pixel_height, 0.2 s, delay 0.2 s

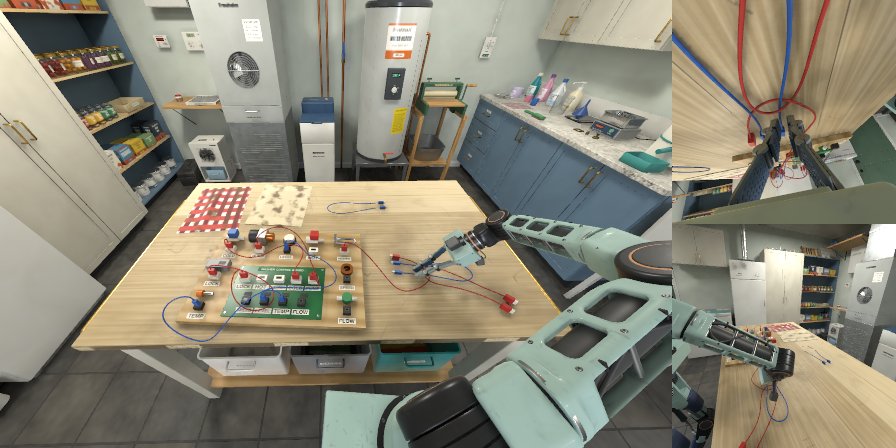R 290 644 460, -68 74 -4, 6 0 -100, 14. Base. Camera 674, 0 68 73, 100 0 0

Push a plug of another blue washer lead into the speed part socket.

R413263068500528498500 B500500500
